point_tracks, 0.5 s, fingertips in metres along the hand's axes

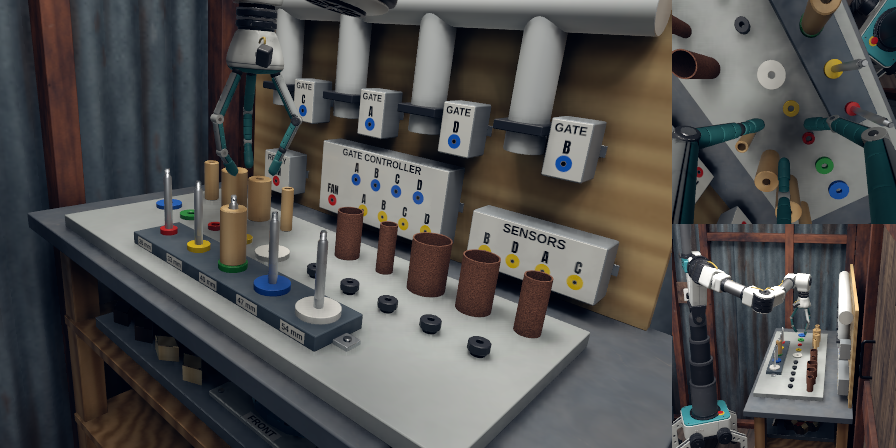R -133 -93 850, -8 95 32, -97 -15 20, 55, tips 0 -34 199, 30 17 200, -29 17 200. Base. Camera 1196, 7 -94 -32
0: (253.5, 87.0, 0.812)
1: (273.7, 167.6, 0.842)
2: (229.0, 161.6, 0.857)
3 thumb: (0.000, -0.034, 0.199)
4 index: (0.030, 0.017, 0.200)
5 middle: (-0.029, 0.017, 0.200)
base: (0.000, 0.000, 0.000)

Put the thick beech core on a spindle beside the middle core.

0: (261.1, 91.4, 0.911)
1: (279.5, 163.2, 0.942)
2: (239.2, 158.0, 0.957)
4 index: (0.030, 0.017, 0.199)
5 middle: (-0.029, 0.017, 0.199)
